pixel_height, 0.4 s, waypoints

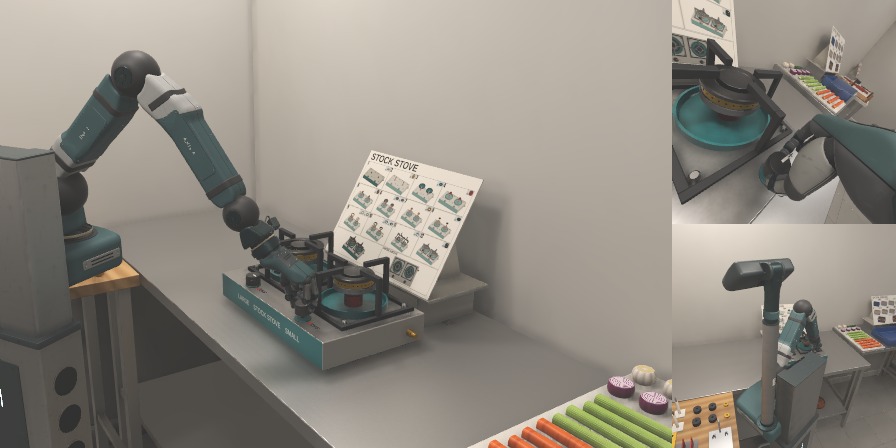R -65 588 1346, 12 98 18, 83 0 -56, 17, tips 16 25 124, 16 68 125, 7 45 63. Base. Camera 695, 0 29 96, 100 -1 0

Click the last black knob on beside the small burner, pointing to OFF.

R302308100500500500485t501515496i502485496m500499501 B500500500
